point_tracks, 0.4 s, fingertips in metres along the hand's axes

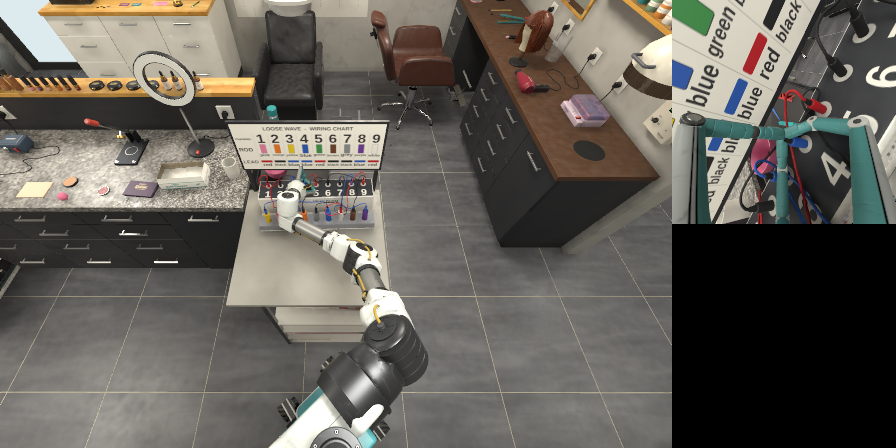R -141 -219 1345, 15 -49 86, -5 86 50, 0, tips 0 -4 165, 2 2 168, -8 2 166. Base. Head -42 57. Camera 2043, 0 -54 -84
0: (298.1, 185.7, 1.241)
1: (304.6, 173.9, 1.340)
2: (304.7, 177.9, 1.350)
3 thumb: (0.000, -0.004, 0.165)
4 index: (0.002, 0.002, 0.168)
5 middle: (-0.008, 0.002, 0.166)
base: (0.000, 0.000, 0.000)
head: (-0.725, 1.003)

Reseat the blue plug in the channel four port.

0: (297.8, 184.6, 1.232)
1: (304.6, 171.7, 1.327)
2: (304.6, 177.5, 1.342)
3 thumb: (0.000, 0.010, 0.158)
4 index: (-0.013, -0.007, 0.157)
5 middle: (0.005, -0.002, 0.158)
head: (-0.723, 1.003)
